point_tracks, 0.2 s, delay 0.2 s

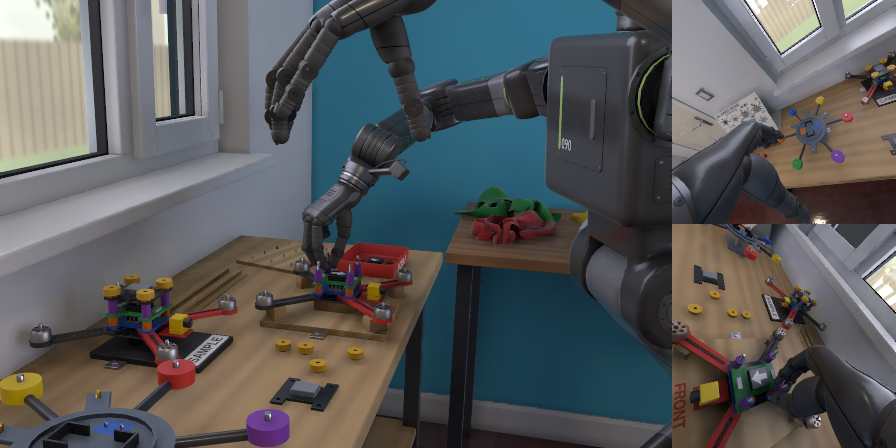R -13 67 1242, -1 97 23, -86 10 -49, 4, tips 15 38 124, 23 57 125, 7 56 125, -10 42 56, -22 41 51. L 13 -82 593, -2 97 23, 100 0 8, 96, tips 15 12 123, 21 -106 124, 4 -106 125, -13 -107 122, -28 -104 102. Camera 1194, 2 -97 -23
0: (328.3, 194.0, 1.214)
1: (333.4, 259.9, 1.248)
2: (321.7, 261.7, 1.236)
3: (0.015, 0.038, 0.124)
4: (0.023, 0.057, 0.125)
5: (0.007, 0.056, 0.125)
6: (-0.010, 0.042, 0.056)
7: (-0.022, 0.041, 0.051)
10: (353.3, -24.3, 0.565)
11: (418.2, 126.4, 0.597)
12: (281.2, 125.4, 0.588)
13: (0.015, 0.012, 0.123)
14: (0.021, -0.106, 0.124)
15: (0.004, -0.106, 0.125)
16: (-0.013, -0.107, 0.122)
17: (-0.028, -0.104, 0.102)

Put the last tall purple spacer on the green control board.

0: (328.1, 183.9, 1.210)
1: (334.5, 250.2, 1.245)
2: (320.3, 252.2, 1.231)
3: (0.016, 0.035, 0.125)
4: (0.024, 0.061, 0.125)
5: (0.007, 0.059, 0.125)
6: (-0.011, 0.042, 0.056)
7: (-0.021, 0.041, 0.051)
10: (353.3, -24.4, 0.565)
11: (418.3, 126.3, 0.597)
12: (281.2, 125.3, 0.588)
